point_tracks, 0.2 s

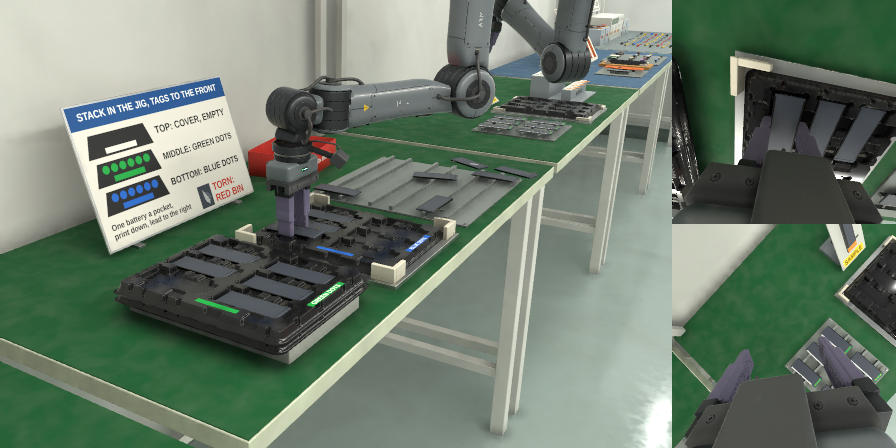R 407 -521 2093, -17 66 73, 93 -14 34, 94. L -76 1 1264, -1 93 36, 51 -31 81, 37. Base. Camera 481, 1 -93 -36
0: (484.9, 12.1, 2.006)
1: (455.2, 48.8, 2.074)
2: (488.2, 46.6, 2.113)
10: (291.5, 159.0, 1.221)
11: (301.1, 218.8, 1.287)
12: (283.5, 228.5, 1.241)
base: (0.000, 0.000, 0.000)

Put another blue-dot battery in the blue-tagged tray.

0: (484.9, 12.0, 2.006)
1: (455.1, 48.7, 2.074)
2: (488.2, 46.6, 2.113)
10: (291.5, 159.5, 1.221)
11: (302.5, 218.8, 1.291)
12: (281.9, 230.0, 1.237)
